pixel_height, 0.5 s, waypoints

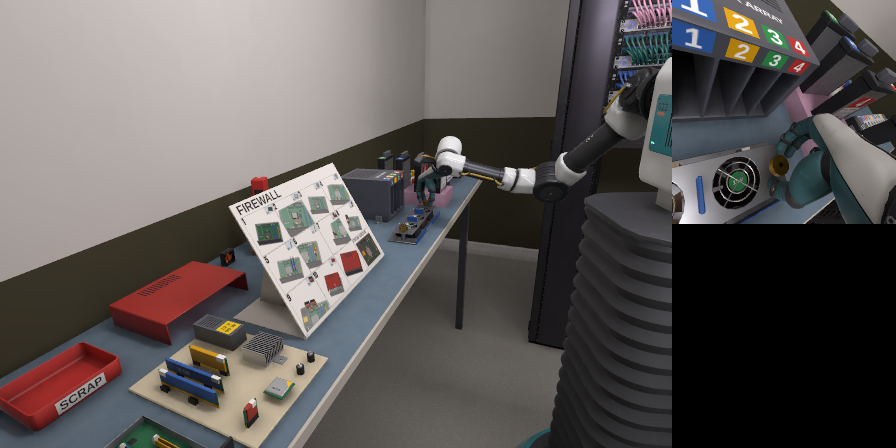R 301 427 1363, -1 100 0, -32 0 95, 35, tips 16 22 124, 24 71 125, 6 72 126, -10 40 64, -21 39 59. Base. Camera 479, -2 34 94, 100 6 0

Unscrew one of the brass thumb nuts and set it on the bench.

R425200052500617499484t499507500i500492500m500493500r500500501l501500501 B500500500
